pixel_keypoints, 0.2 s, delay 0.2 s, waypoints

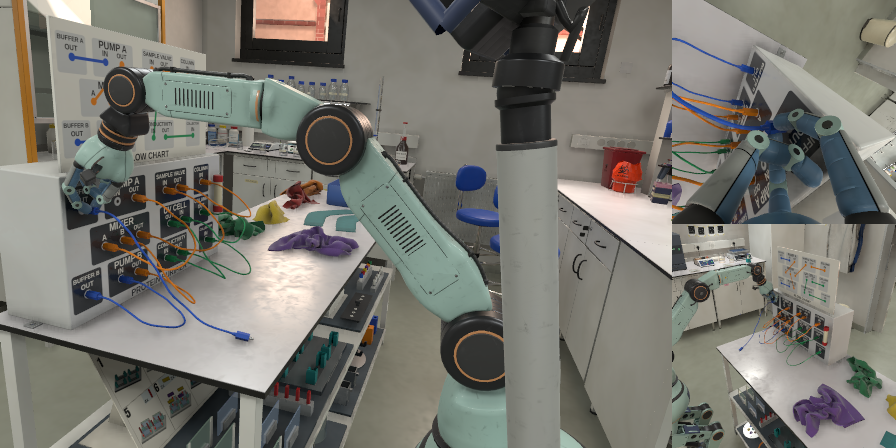R -465 -32 818, -54 75 37, -77 -62 14, 19, tips 0 27 93, 7 -8 137, -16 -3 142. Base. Camera 455, 8 -96 -25

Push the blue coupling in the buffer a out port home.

R276397498257480499248469496i485503491m516503495 B500500500
